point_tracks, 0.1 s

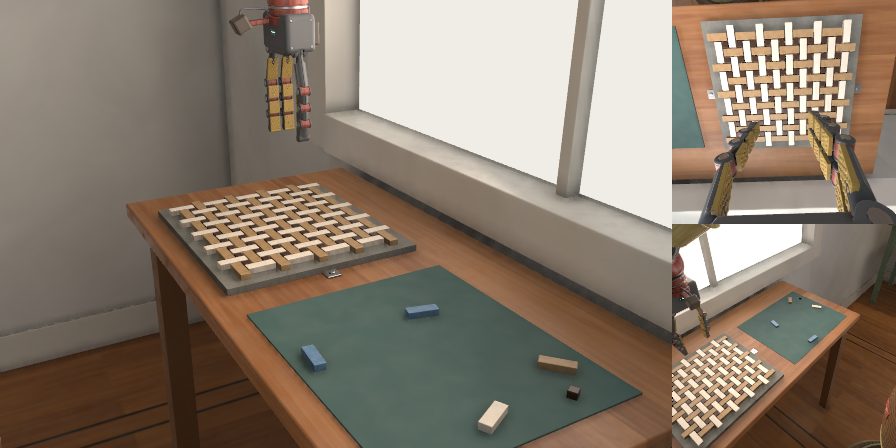R -73 -165 1164, 1 93 37, -48 -32 81, 70. Camera 469, 0 -93 -38
0: (288.2, 49.5, 1.119)
1: (302.7, 129.3, 1.128)
2: (279.3, 117.9, 1.201)

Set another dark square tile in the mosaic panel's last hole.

done
